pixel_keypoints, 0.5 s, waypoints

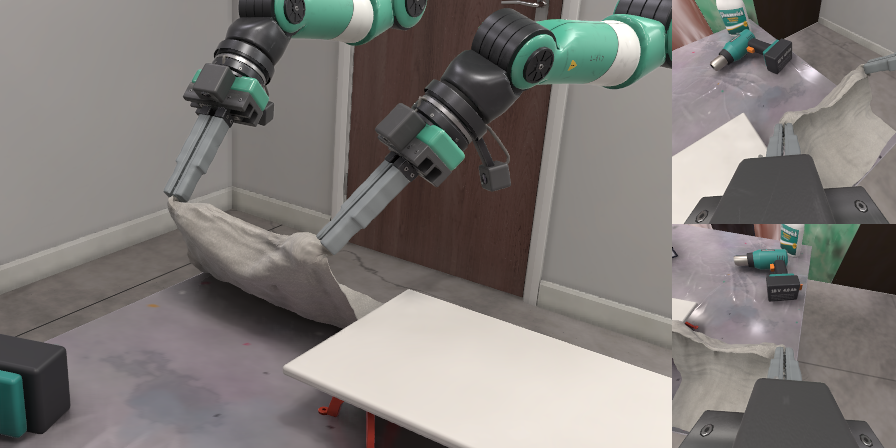R -166 -38 924, -38 87 -33, -87 -21 45, 2. L -3 12 814, -69 72 1, -36 -36 86, 2. Base. Camera 1339, 4 -93 -36

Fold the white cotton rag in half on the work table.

R398345546375485549361482543 L596420540514554547520564553 B500500500
